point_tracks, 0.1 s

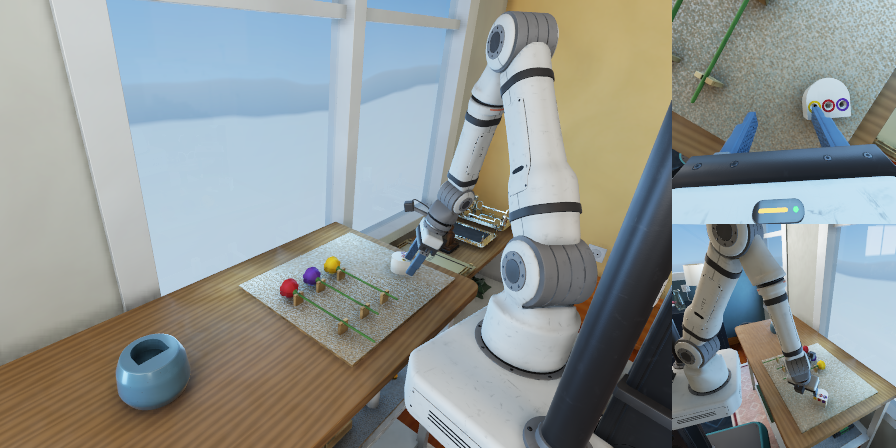R 204 107 1066, -42 79 45, 13 -44 89, 69. Camera 616, 4 -90 -43
0: (432.7, 227.6, 1.012)
1: (410.1, 270.9, 1.027)
2: (408.7, 253.8, 1.105)

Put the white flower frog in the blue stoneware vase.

0: (436.7, 220.8, 1.011)
1: (414.2, 264.9, 1.021)
2: (412.1, 247.6, 1.105)
